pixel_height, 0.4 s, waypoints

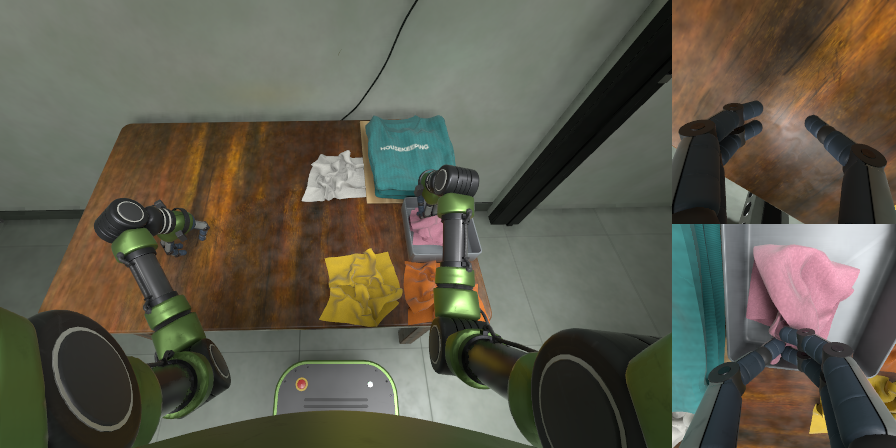R 260 777 490, 4 100 0, 26 -1 -97, 0, tips 0 -8 146, 12 4 147, -12 3 147. L -403 767 379, -9 99 8, 80 2 60, 44, tips 0 31 146, 12 -30 147, -12 -30 147. Base. Head 0 60. Camera 859, 0 87 50, 100 0 0

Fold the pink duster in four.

R427200134511487496501t500513495i500491496m500491496 L190242091500500500499t500499500i500501500m500500500 B500500500 E501500
